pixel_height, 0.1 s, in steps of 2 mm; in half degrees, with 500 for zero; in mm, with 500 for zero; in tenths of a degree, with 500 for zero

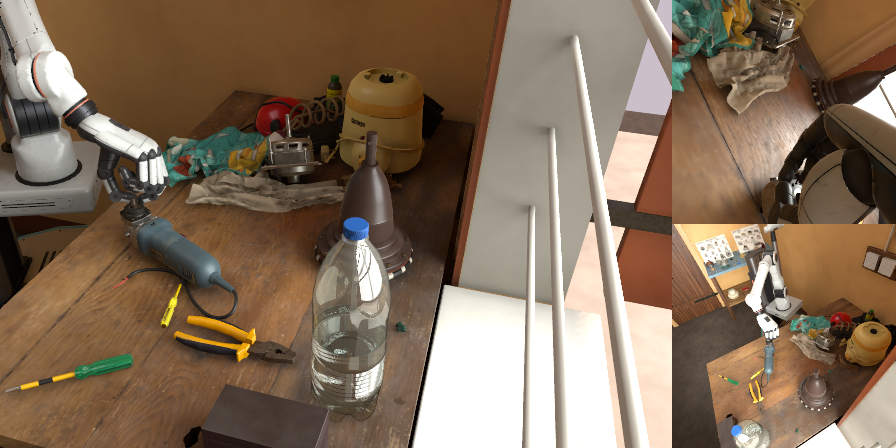R -378 686 1053, 3 96 -27, 99 1 15, 0, tips 24 56 155, 26 77 157, 9 61 105, -14 57 94, -30 56 85. Base. Camera 1511, 2 56 83, 100 -3 0

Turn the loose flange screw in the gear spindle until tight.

R137204413499527501500t500503497i501496497m500500495r500500497l500500496 B500500500
